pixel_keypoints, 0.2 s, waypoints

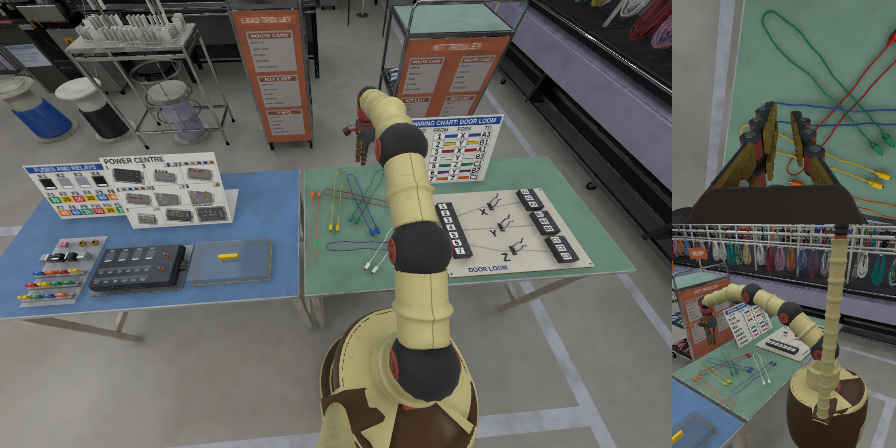R 116 -288 1084, 0 54 84, 35 79 -51, 16. Base. Head -13 57. Camera 895, 0 -54 -84

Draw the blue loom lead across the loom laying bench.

R521370537518399534521407534 B500500500
